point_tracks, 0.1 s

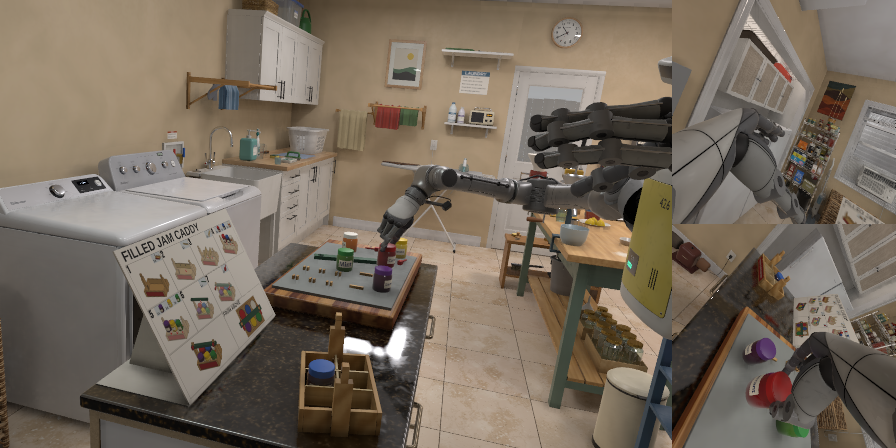R 152 62 1443, -36 84 40, -57 14 -81, 25, tips 14 22 134, 17 78 135, 7 48 74, -11 43 65. L 217 -61 468, -78 14 61, 62 29 73, 104, tips 9 10 133, 25 -112 135, 6 -113 135, -11 -113 131. Base. Camera 1465, 9 -97 -23
0: (404.7, 209.1, 1.395)
1: (391.0, 243.1, 1.461)
2: (383.6, 245.8, 1.425)
3: (0.014, 0.022, 0.134)
4: (0.017, 0.078, 0.135)
5: (0.007, 0.048, 0.074)
6: (-0.011, 0.043, 0.065)
10: (727.6, 125.1, 0.395)
11: (583.0, 180.9, 0.513)
12: (546.3, 129.4, 0.423)
13: (0.009, 0.010, 0.133)
14: (0.025, -0.112, 0.135)
15: (0.006, -0.113, 0.135)
16: (-0.011, -0.113, 0.131)
base: (0.000, 0.000, 0.000)

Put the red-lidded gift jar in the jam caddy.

0: (404.8, 197.2, 1.354)
1: (389.6, 233.1, 1.415)
2: (384.4, 234.8, 1.390)
3: (0.019, 0.065, 0.118)
4: (0.025, 0.029, 0.112)
5: (0.007, 0.048, 0.071)
6: (-0.011, 0.045, 0.063)
10: (727.9, 125.5, 0.395)
11: (583.1, 181.2, 0.513)
12: (546.4, 129.7, 0.422)
